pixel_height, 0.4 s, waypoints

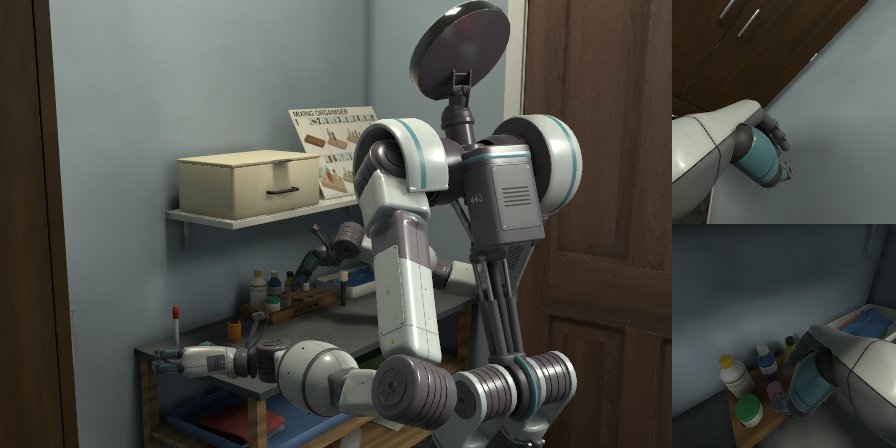R -124 615 2251, -63 77 -4, -6 0 100, 24, tips 21 27 153, 22 89 155, 9 54 93. L -380 620 1647, -77 18 62, 64 9 77, 22, tips 21 -37 154, 30 -80 155, 6 -79 155. Base. Camera 718, 0 19 98, 100 0 0

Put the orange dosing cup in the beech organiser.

R272297101501513501507t500495500i499505500m500499500 L168354098500500500501t500500500i500500500m500501500 B500500500
